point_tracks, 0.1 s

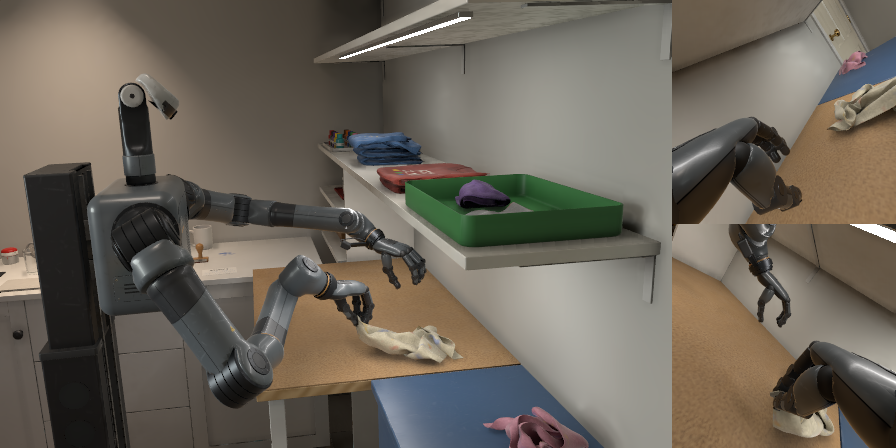R 54 229 1508, 32 87 39, 78 -47 41, 0, tips 16 37 125, 24 49 124, 6 50 126, -13 47 121. L 195 159 1701, 35 94 1, -76 28 59, 45, tips 17 -16 124, 26 -78 125, 6 -78 125, -15 -78 121. Base. Camera 1463, -4 -97 -22
0: (341.9, 275.7, 1.461)
1: (354.0, 318.5, 1.504)
2: (360.3, 314.2, 1.512)
3: (0.016, 0.037, 0.125)
4: (0.024, 0.049, 0.124)
5: (0.006, 0.050, 0.126)
6: (-0.013, 0.047, 0.121)
10: (390.2, 239.7, 1.700)
11: (395.6, 282.8, 1.720)
12: (415.2, 277.6, 1.682)
13: (0.017, -0.016, 0.124)
14: (0.026, -0.078, 0.125)
15: (0.006, -0.078, 0.125)
16: (-0.015, -0.078, 0.121)
base: (0.000, 0.000, 0.000)

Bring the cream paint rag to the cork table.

0: (341.8, 275.6, 1.461)
1: (353.9, 318.4, 1.504)
2: (360.2, 314.1, 1.512)
3: (0.021, 0.073, 0.108)
4: (0.022, 0.031, 0.116)
5: (0.006, 0.038, 0.119)
6: (-0.013, 0.048, 0.121)
10: (390.8, 239.9, 1.698)
11: (396.1, 283.1, 1.719)
12: (415.8, 277.9, 1.680)
13: (0.017, -0.015, 0.124)
15: (0.006, -0.078, 0.124)
base: (0.000, 0.000, -0.001)
